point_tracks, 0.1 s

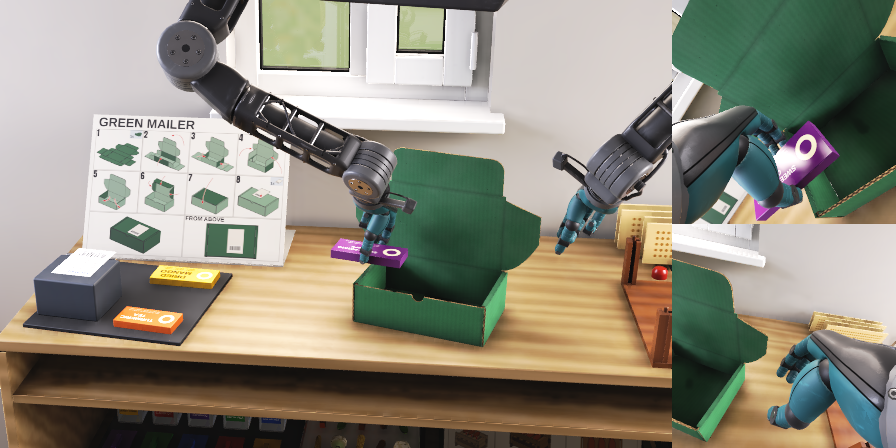R 379 27 1674, -34 80 49, 39 -35 85, 40, tips 15 20 124, 24 74 125, 6 74 125, -10 40 66. L 64 46 1825, -23 86 46, -38 36 -85, 51, tips 15 -14 125, 24 -80 125, 6 -79 125, -10 -43 56. Base. Camera 867, 1 -92 -38
0: (597.4, 179.6, 1.615)
1: (559.7, 245.7, 1.648)
2: (566.8, 232.5, 1.699)
3: (0.015, 0.020, 0.124)
4: (0.024, 0.074, 0.125)
5: (0.006, 0.074, 0.125)
6: (-0.010, 0.040, 0.066)
10: (386.9, 190.6, 1.769)
11: (363.5, 255.9, 1.795)
12: (376.9, 241.0, 1.855)
13: (0.015, -0.014, 0.125)
14: (0.024, -0.080, 0.125)
15: (0.006, -0.079, 0.125)
16: (-0.010, -0.043, 0.056)
base: (0.000, 0.000, 0.000)

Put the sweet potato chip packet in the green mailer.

0: (597.4, 179.5, 1.615)
1: (559.7, 245.6, 1.649)
2: (566.8, 232.4, 1.699)
10: (422.8, 197.0, 1.753)
11: (399.9, 261.2, 1.785)
12: (410.0, 249.2, 1.832)
13: (0.018, -0.055, 0.112)
14: (0.022, -0.059, 0.121)
15: (0.006, -0.056, 0.118)
